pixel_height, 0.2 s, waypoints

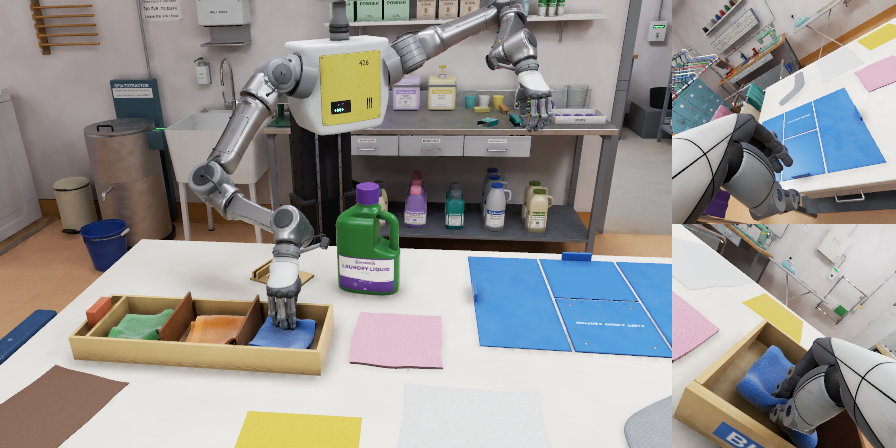R -131 705 1076, -2 99 -13, -14 -14 -98, 4, tips 16 35 136, 24 54 136, 7 55 136, -11 52 132. L 535 383 1561, 0 100 0, -23 0 97, 30, tips 15 -28 134, 24 -73 136, 6 -74 135, -11 -74 131. Base. Camera 746, -1 40 92, 100 4 0

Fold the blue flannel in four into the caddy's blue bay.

R289322040500500500496t501510495i501503500m500506498r500513501 L528124363500500500499t500500500m500500500 B500500500
